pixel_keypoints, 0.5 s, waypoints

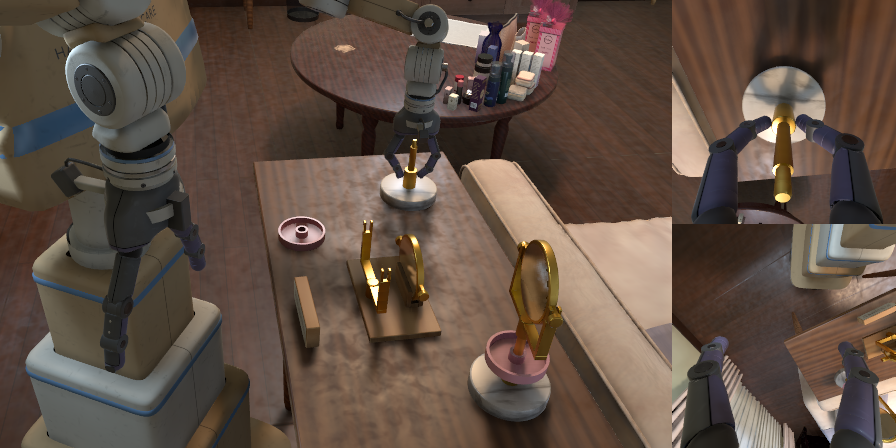R -170 76 655, -5 81 59, 34 -54 77, 126, tips 0 -74 146, 0 74 147. L 155 -109 1408, -4 81 59, -100 2 -10, 28, tips 0 22 146, 0 -22 146. Base. Camera 791, 5 -81 -59

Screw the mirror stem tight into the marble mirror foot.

Ri500500500 L579346502567422505579425499t500475488i500536482 B500500500
